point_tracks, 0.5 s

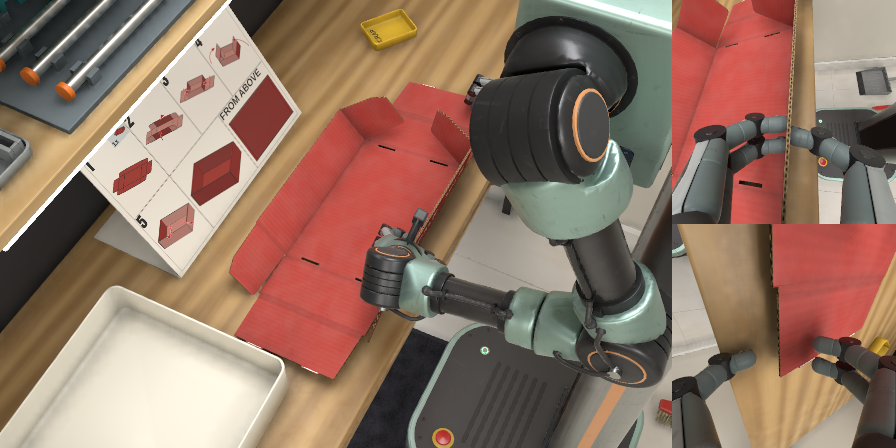R 293 -210 1555, -31 18 93, -82 -55 -17, 53, tips 0 -35 133, 12 34 134, -12 35 133. L 122 36 1322, 22 -15 96, 88 46 -13, 0, tips 0 11 129, 12 -3 130, -12 -3 130. Base. Camera 1202, -5 -56 -82
0: (522.2, 91.9, 1.443)
1: (504.0, 123.5, 1.561)
2: (474.0, 101.6, 1.549)
3: (0.000, -0.035, 0.133)
4: (0.012, 0.034, 0.134)
5: (-0.012, 0.035, 0.133)
10: (399.5, 259.7, 1.206)
11: (415.6, 248.2, 1.320)
12: (404.7, 242.4, 1.323)
13: (0.000, 0.011, 0.129)
14: (0.012, -0.003, 0.130)
15: (-0.012, -0.003, 0.130)
base: (0.000, 0.000, 0.000)

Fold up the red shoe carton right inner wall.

0: (522.2, 92.1, 1.443)
1: (504.1, 123.7, 1.561)
2: (473.8, 101.7, 1.549)
3: (0.000, -0.036, 0.132)
10: (399.3, 259.7, 1.205)
11: (415.5, 247.5, 1.319)
12: (404.5, 241.7, 1.322)
13: (0.000, -0.001, 0.120)
14: (0.012, 0.007, 0.123)
15: (-0.012, 0.009, 0.123)
